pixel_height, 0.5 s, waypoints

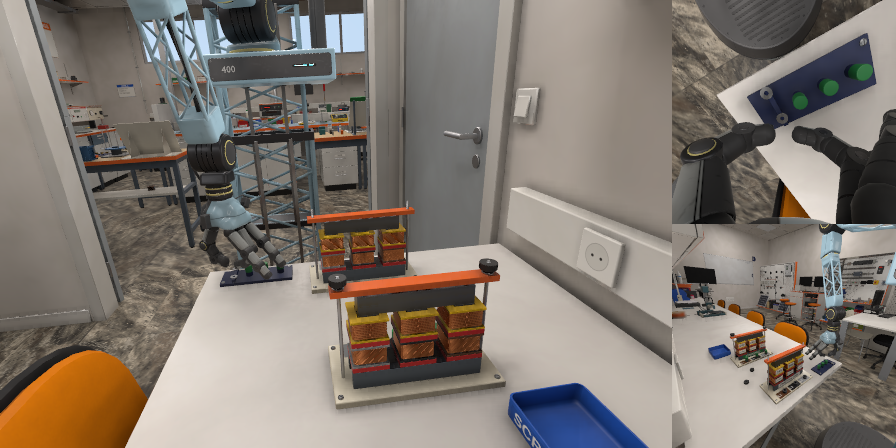R -280 380 789, 0 100 0, 92 0 -40, 19, tips 0 -23 158, 30 125 157, 0 20 160, -30 125 157. Camera 430, -2 34 94, 100 6 0

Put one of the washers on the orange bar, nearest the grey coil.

R233275020500500500499t500500500i500500500m500500500r500500500
